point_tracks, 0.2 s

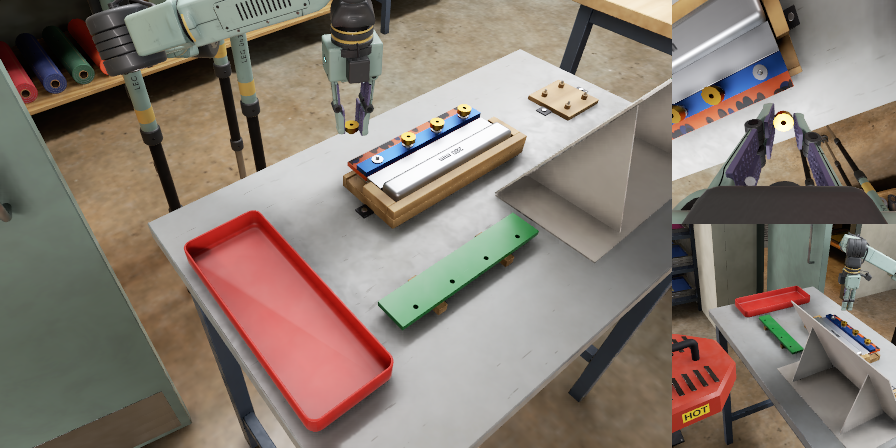R 26 -175 868, 1 69 72, -97 17 -14, 24. Base. Camera 603, -1 -69 -73
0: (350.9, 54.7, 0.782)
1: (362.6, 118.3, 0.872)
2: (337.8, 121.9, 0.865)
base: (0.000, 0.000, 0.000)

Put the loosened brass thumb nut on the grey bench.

0: (342.8, 56.3, 0.796)
1: (352.9, 121.4, 0.881)
2: (333.3, 118.8, 0.887)
